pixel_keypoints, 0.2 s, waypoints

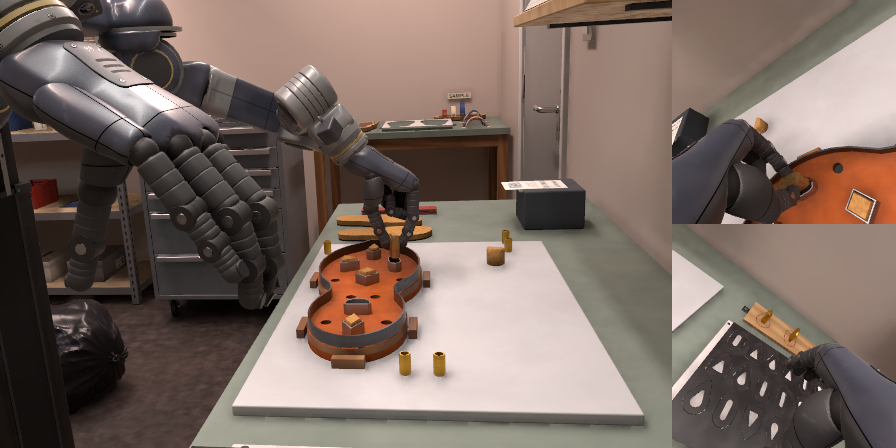R -98 29 384, 5 97 25, 98 0 -20, 96, tips 15 -12 123, 21 106 124, 4 106 125, -13 107 122, -28 104 102. L 84 20 940, 6 97 24, -100 7 -2, 1, tips 15 -35 124, 16 -58 126, 6 -45 63, -10 -43 56, -22 -42 50. Base. Camera 331, -6 -97 -24

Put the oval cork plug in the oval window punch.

R308262501 L550398500550521501561519501t503471488i505529486m500500501r500501500l501501500 B500500500
